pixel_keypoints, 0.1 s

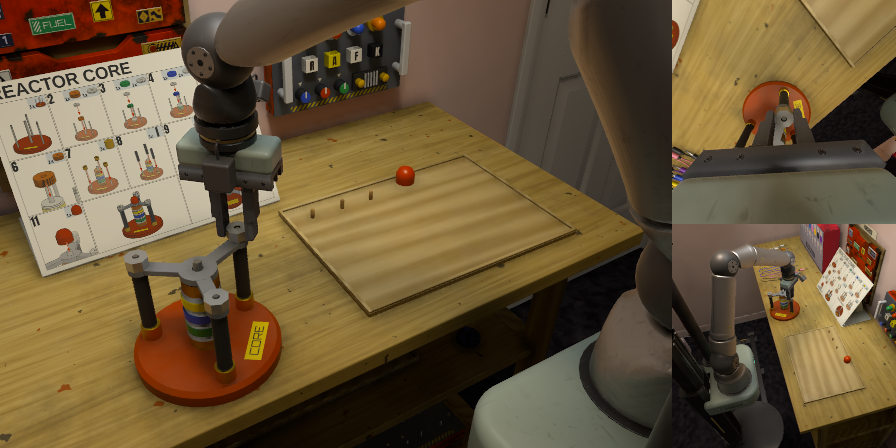R -122 4 799, -1 82 58, 98 13 -18, 25. Base. Camera 1479, 1 -82 -58

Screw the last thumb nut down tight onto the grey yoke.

R392374500395498501406508499 B500500500
